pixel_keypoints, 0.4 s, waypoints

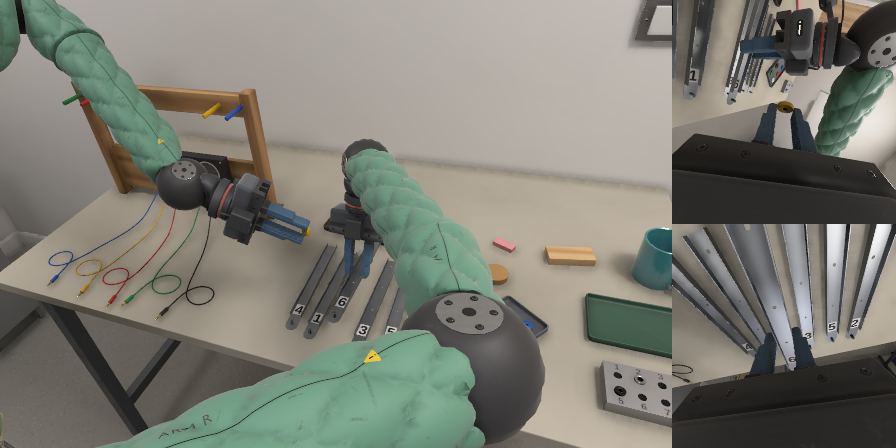R 41 88 883, -6 94 33, 91 19 -37, 23. L -63 11 782, 92 37 8, 35 -74 -57, 21. Camera 679, -8 -79 -61

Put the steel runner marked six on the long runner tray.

R546459470531544475540551480 L403468485472495511464521495
